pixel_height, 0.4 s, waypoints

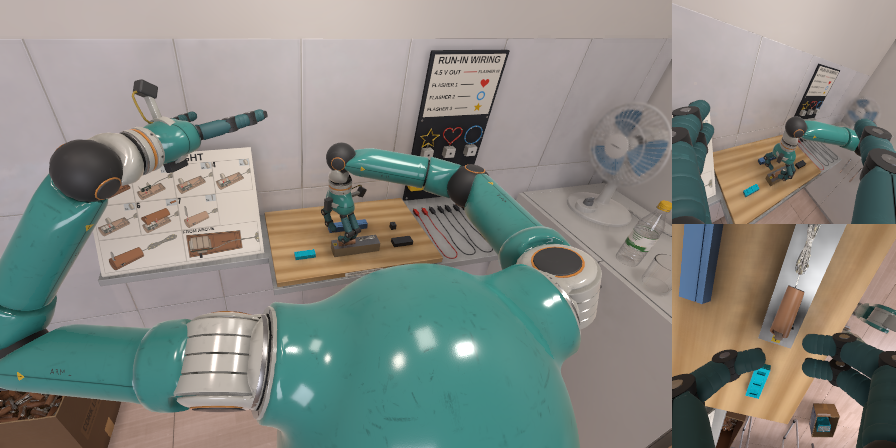R 39 645 792, 3 100 -2, 62 -3 -78, 29, tips 0 -24 130, 12 23 131, -12 23 131. L -176 246 591, 45 7 89, 86 -29 -41, 126, tips 0 75 145, 12 -74 147, -12 -74 147. Base. Camera 731, 3 61 79, 100 -5 0

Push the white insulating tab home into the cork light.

R346227138517500504525t500487504i500513504m500513505 L222119485 B500500500
